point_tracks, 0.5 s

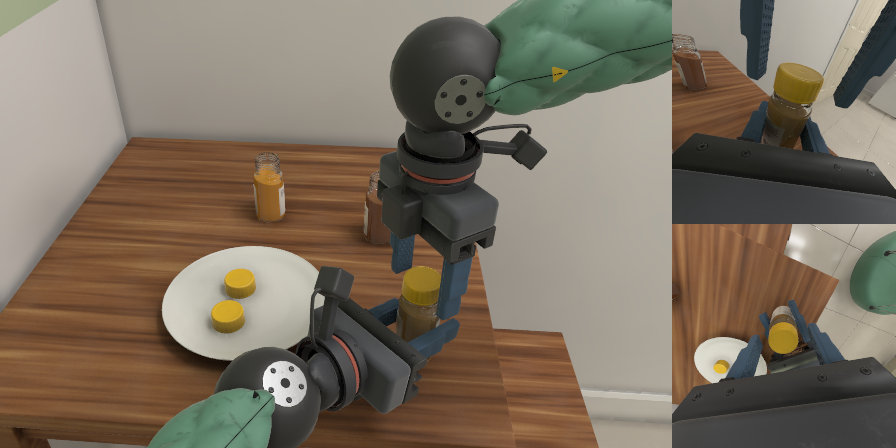R 86 56 574, 0 81 59, 49 51 -70, 65. L 97 98 620, 74 -23 63, 66 45 -61, 41. Camera 1266, 1 -81 -59
0: (435.6, 175.0, 0.503)
1: (398.6, 256.3, 0.604)
2: (450.9, 307.4, 0.544)
10: (344.0, 360.1, 0.544)
11: (450.2, 333.1, 0.601)
12: (406.3, 301.2, 0.638)

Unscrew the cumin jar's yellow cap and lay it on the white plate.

0: (436.3, 175.0, 0.503)
1: (410.1, 266.4, 0.591)
2: (436.3, 296.3, 0.556)
10: (343.9, 359.9, 0.544)
11: (435.2, 322.1, 0.613)
12: (420.0, 311.0, 0.626)
